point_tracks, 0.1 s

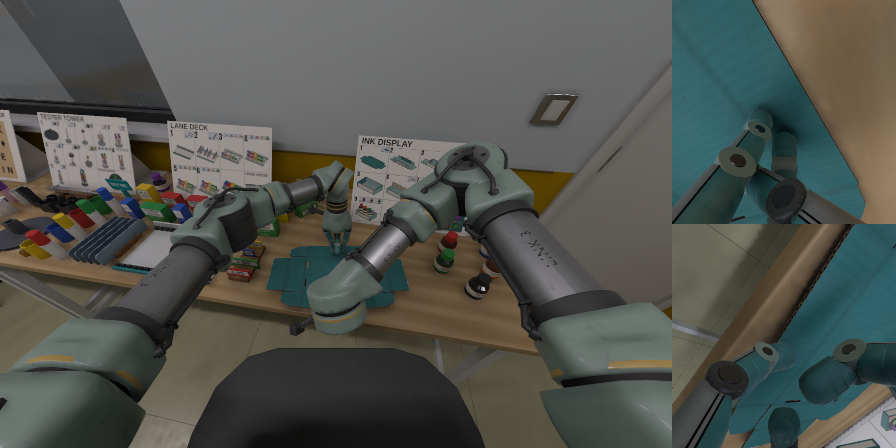R 2 203 552, 0 38 93, 1 -93 38, 9, tips 0 1 147, 17 9 108, -16 9 108. L 5 73 717, 2 79 61, 1 -61 79, 27, tips 0 -34 130, 10 -13 155, -13 -7 155. Base. Head 0 44. Camera 1414, 0 -72 -69
0: (336.0, 303.4, 0.441)
1: (335.9, 311.9, 0.547)
2: (336.0, 299.1, 0.558)
3: (0.000, 0.001, 0.147)
4: (0.017, 0.009, 0.108)
5: (-0.016, 0.009, 0.108)
10: (336.0, 215.6, 0.643)
11: (336.6, 241.0, 0.735)
12: (336.5, 251.2, 0.698)
13: (0.000, -0.034, 0.130)
14: (0.010, -0.013, 0.155)
15: (-0.013, -0.007, 0.155)
base: (0.000, 0.000, 0.000)
head: (0.003, 0.765)

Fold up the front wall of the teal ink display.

0: (335.9, 311.4, 0.449)
1: (335.8, 317.4, 0.555)
2: (335.9, 304.8, 0.566)
3: (0.000, 0.001, 0.146)
4: (0.017, 0.010, 0.108)
5: (-0.016, 0.010, 0.109)
10: (335.9, 219.3, 0.652)
11: (335.9, 243.5, 0.746)
12: (335.8, 254.6, 0.706)
14: (0.016, -0.014, 0.155)
15: (-0.020, -0.005, 0.156)
